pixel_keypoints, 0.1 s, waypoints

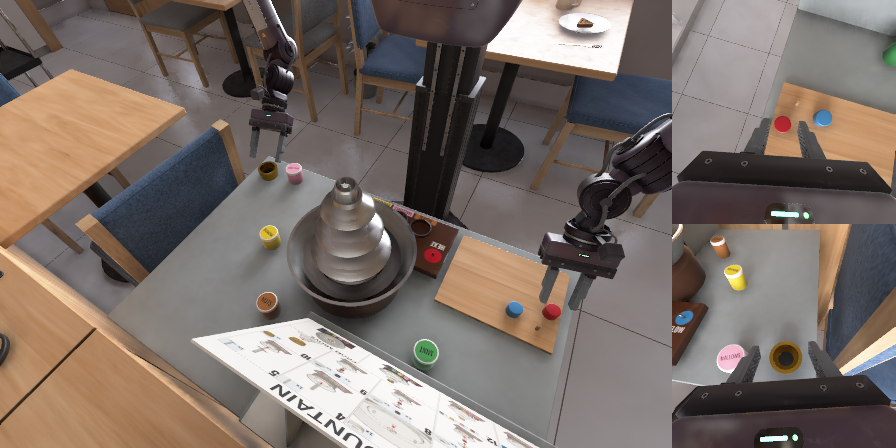R -197 -191 969, -19 98 11, -95 -21 25, 69. L 425 143 657, -9 91 40, -94 -21 27, 40. Base. Camera 1455, -8 -61 -79

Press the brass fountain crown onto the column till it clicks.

R438345510 L745527499703604500738616500 B500500500
